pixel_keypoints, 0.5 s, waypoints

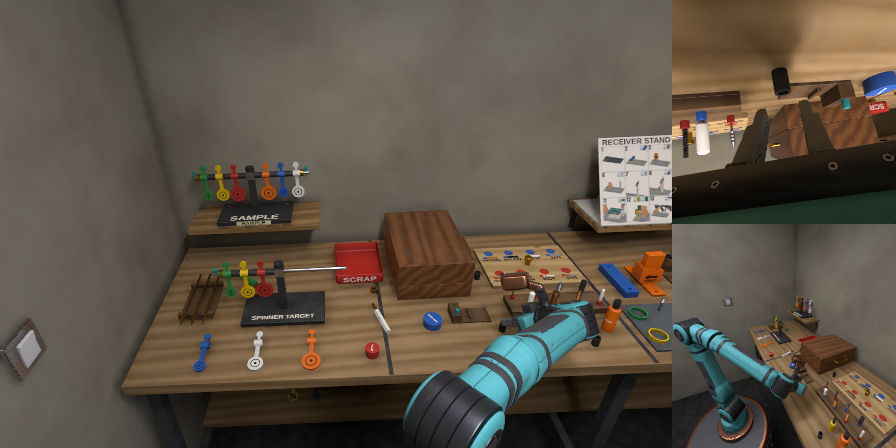R 501 273 1207, -30 20 93, -91 25 -34, 34. Base. Camera 939, -4 -86 -52

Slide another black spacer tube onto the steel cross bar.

R701645510 B500500500
